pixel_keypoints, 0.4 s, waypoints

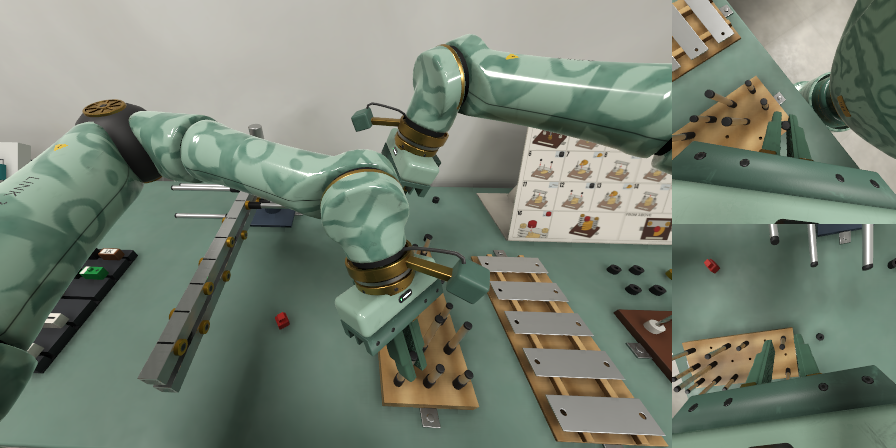R 83 -30 438, -25 69 68, -5 -71 71, 28. L 89 165 294, 32 90 29, -79 42 -45, 9. Base. Head 17 43. Camera 430, 0 -73 -68

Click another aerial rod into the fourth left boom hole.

R577383500 L455430447480587476497578437 B500500500
